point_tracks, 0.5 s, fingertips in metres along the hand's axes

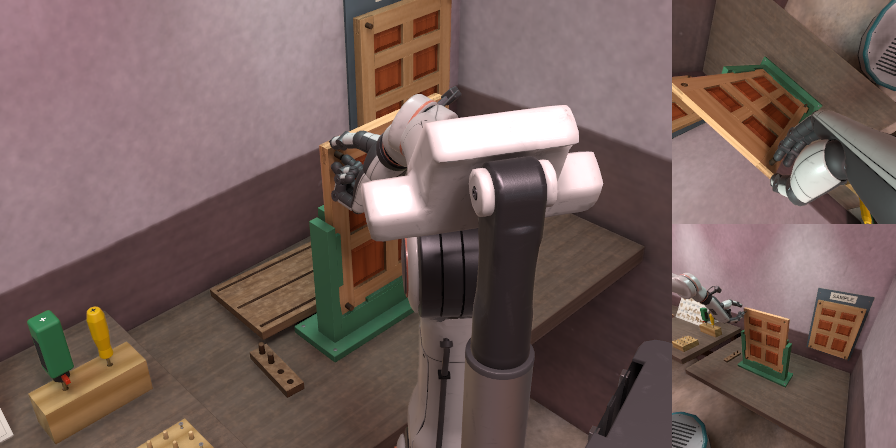R 11 -119 1420, -62 -32 71, 24 79 57, 22, tips 21 45 176, 34 87 178, 9 88 178, -14 57 94, -30 56 84. Base. Camera 1133, -5 -83 -55
0: (387.6, 173.4, 1.335)
1: (338.4, 144.1, 1.408)
2: (344.1, 164.1, 1.432)
3 thumb: (0.021, 0.045, 0.176)
4 index: (0.034, 0.087, 0.178)
5 middle: (0.009, 0.088, 0.178)
6 ring: (-0.014, 0.057, 0.094)
7 little: (-0.030, 0.056, 0.084)
base: (0.000, 0.000, 0.000)

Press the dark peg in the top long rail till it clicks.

0: (377.2, 166.6, 1.350)
1: (328.3, 137.7, 1.422)
2: (334.2, 158.1, 1.447)
4 index: (0.033, 0.090, 0.179)
6 ring: (-0.014, 0.057, 0.093)
7 little: (-0.030, 0.055, 0.084)
base: (-0.001, 0.000, -0.001)
